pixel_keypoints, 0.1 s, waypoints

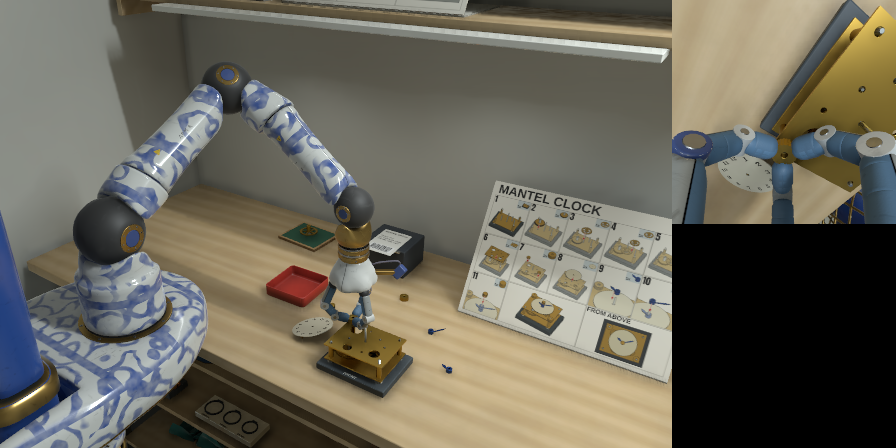R 34 195 1177, 0 90 45, -49 39 -78, 14, tips 0 -15 131, 12 9 131, -13 6 131. Base. Camera 766, 0 -89 -45

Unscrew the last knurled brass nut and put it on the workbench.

R516567499515639496517648503t500509494i486490489m516494489 B500500500
